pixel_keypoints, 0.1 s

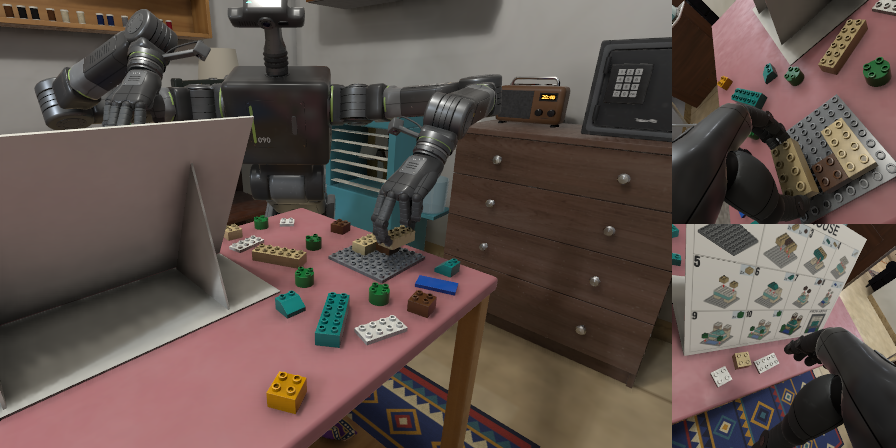R -342 -139 704, 0 93 36, -3 36 -93, 96, tips 15 -12 123, 21 106 124, 4 106 125, -13 107 122, -28 104 102. L 109 14 679, -1 93 36, 73 -24 64, 57, tips 15 -9 124, 23 -81 125, 6 -81 125, -10 -43 55, -22 -42 51. Base. Camera 317, 0 -93 -36

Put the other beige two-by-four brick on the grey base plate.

R303282500329378500299395500 L565429505572521498551535509t503461491i499521496m499520495r500500500l500500500 B500500500
